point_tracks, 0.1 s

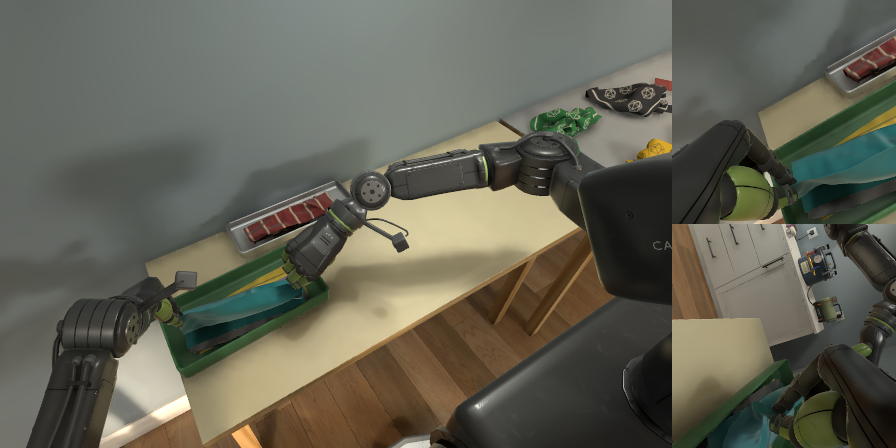R -73 109 750, -48 55 69, -48 50 -72, 0, tips 12 39 125, 17 50 125, 7 45 63, -10 43 56, -22 41 51. L -272 162 684, 21 58 78, 50 63 -60, 0, tips 13 -43 125, 18 -52 126, 7 -45 63, -10 -43 56, -22 -42 51. Base. Camera 1515, -2 -68 -74
0: (325.7, 249.3, 0.667)
1: (299.1, 278.1, 0.757)
2: (293.3, 284.6, 0.743)
3: (0.012, 0.039, 0.125)
4: (0.017, 0.050, 0.125)
5: (0.007, 0.045, 0.063)
6: (-0.010, 0.043, 0.056)
7: (-0.022, 0.041, 0.051)
10: (133.6, 285.0, 0.590)
11: (177.5, 322.1, 0.678)
12: (174.5, 313.1, 0.690)
13: (0.013, -0.043, 0.125)
14: (0.018, -0.052, 0.126)
15: (0.007, -0.045, 0.063)
16: (-0.010, -0.043, 0.056)
17: (-0.022, -0.042, 0.051)
base: (0.000, 0.000, 0.000)

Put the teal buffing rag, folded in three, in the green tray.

0: (326.3, 250.1, 0.669)
1: (299.7, 278.8, 0.759)
2: (293.9, 285.2, 0.744)
3: (0.016, 0.052, 0.121)
4: (0.019, 0.038, 0.121)
5: (0.007, 0.044, 0.063)
7: (-0.021, 0.041, 0.052)
10: (134.6, 286.4, 0.593)
11: (178.3, 323.5, 0.681)
12: (175.3, 314.6, 0.693)
13: (0.016, -0.056, 0.121)
14: (0.019, -0.038, 0.120)
15: (0.007, -0.044, 0.063)
16: (-0.010, -0.042, 0.056)
17: (-0.021, -0.041, 0.051)
